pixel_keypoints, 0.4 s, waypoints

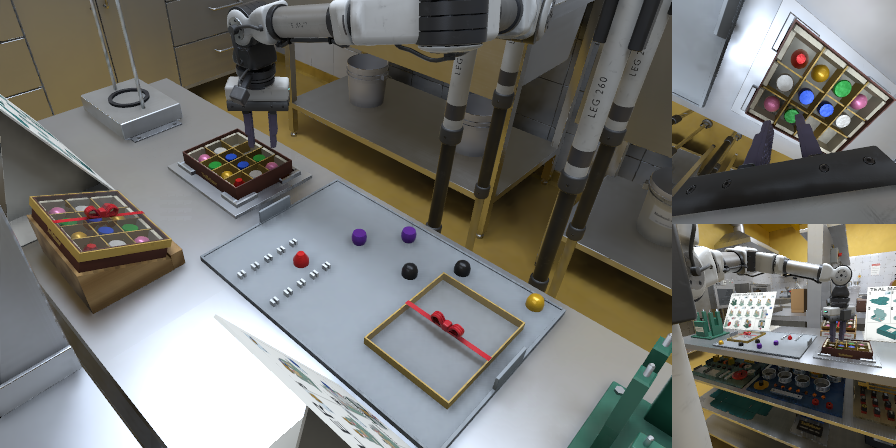R -143 -163 1027, -1 77 63, -100 0 -1, 31. Camera 604, 1 -77 -63

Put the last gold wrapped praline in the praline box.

R484320413500411420469412420
